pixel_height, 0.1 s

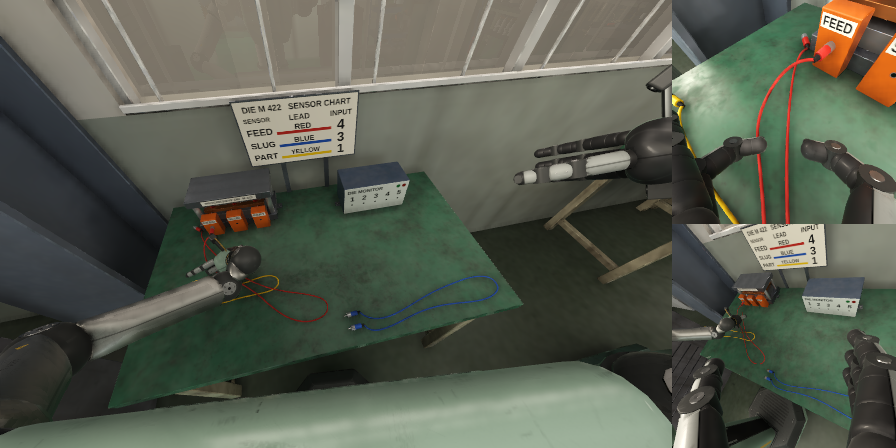R 324 223 292, -63 62 48, 75 30 60, 126, tips 0 -75 145, 23 74 147, 0 74 147, -23 74 147. L -392 675 394, -65 65 38, 59 12 80, 32, tips 0 26 129, 23 -103 129, 0 -24 131, -23 -102 129. Base. Camera 719, 0 77 63, 100 0 0

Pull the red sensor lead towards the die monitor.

R538169496 L221258043500500500500t500500500i500501500m500500500r500500500 B500500500
